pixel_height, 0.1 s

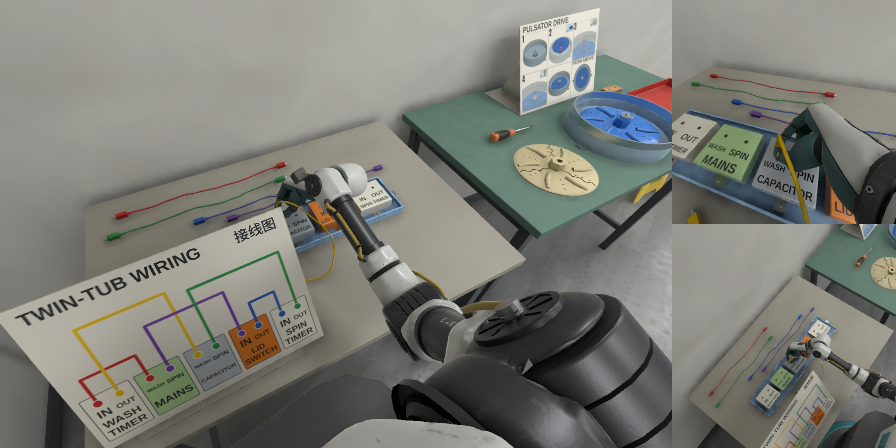R -142 606 539, -54 80 -25, -45 -2 89, 1, tips 15 35 124, 17 57 125, 7 45 63, -11 43 56, -22 42 51. Base. Camera 677, 0 77 64, 100 0 0

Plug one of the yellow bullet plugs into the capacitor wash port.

R279213068500500500499t502516495i502484493m500500500r500500500l501499500
